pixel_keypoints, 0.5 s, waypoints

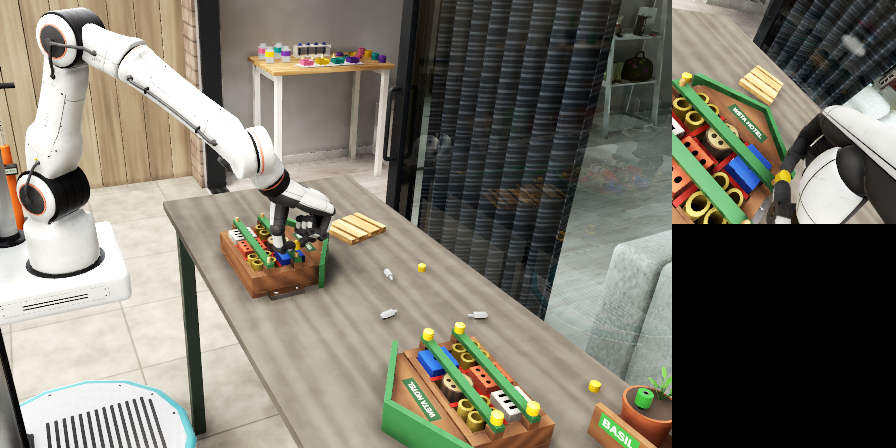R -82 57 1296, -4 89 44, 75 -27 61, 3, tips 24 48 154, 26 81 156, 9 64 89, -15 61 79, -31 59 72. Base. Camera 720, 4 -90 -44

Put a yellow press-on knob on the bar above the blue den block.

R462465503458542504465538501t503511497i502489495m500500500r500501500l501500500 B500500500
